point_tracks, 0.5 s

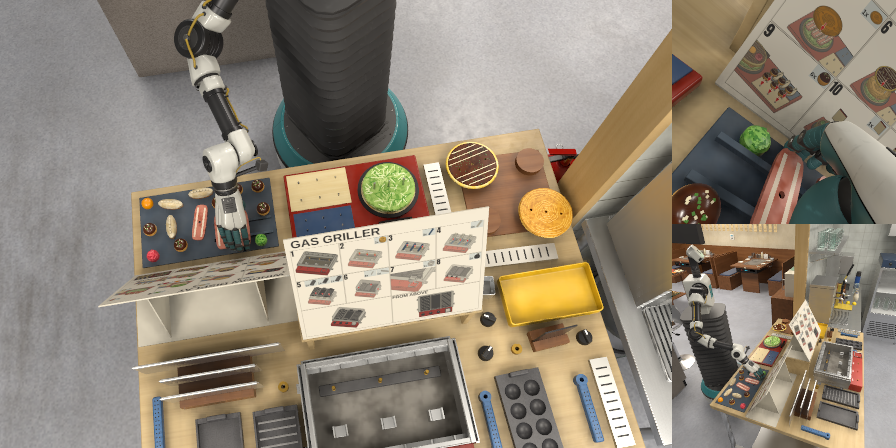R -253 11 1636, 2 40 91, 16 90 -40, 96, tips 15 -13 123, 21 105 124, 4 104 125, -13 102 121, -28 100 105. Base. Camera 1538, -2 -37 -93
0: (233.9, 208.0, 1.526)
1: (239.6, 207.9, 1.659)
2: (243.9, 246.5, 1.612)
3: (0.015, -0.013, 0.123)
4: (0.021, 0.105, 0.124)
5: (0.004, 0.104, 0.125)
6: (-0.013, 0.102, 0.121)
7: (-0.028, 0.100, 0.105)
base: (0.000, 0.000, 0.000)

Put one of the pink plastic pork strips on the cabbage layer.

0: (233.2, 206.7, 1.518)
1: (239.1, 207.9, 1.650)
2: (243.2, 244.1, 1.606)
3: (0.016, -0.008, 0.125)
4: (0.021, 0.102, 0.126)
5: (0.004, 0.105, 0.126)
7: (-0.028, 0.101, 0.104)
